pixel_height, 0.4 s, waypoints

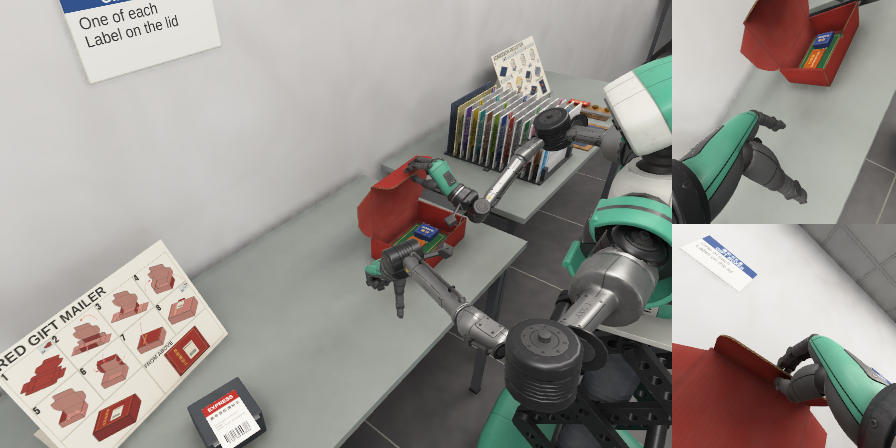R 175 672 1161, -73 24 64, -18 -97 16, 2, tips 15 38 124, 24 55 125, 7 55 126, -10 43 56, -22 42 51. L 84 781 778, 1 100 -6, 26 -6 -96, 96, tips 15 12 123, 24 -101 126, 7 -107 125, -10 -40 66, -21 -39 59. Base. Camera 930, -3 59 81, 100 6 0

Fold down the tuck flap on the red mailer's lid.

R413164284480500477534t500485500i500515500m499515499r501497506l501498506 L390295148t500499500i500496499m500500500r500499500l500500500 B500500500
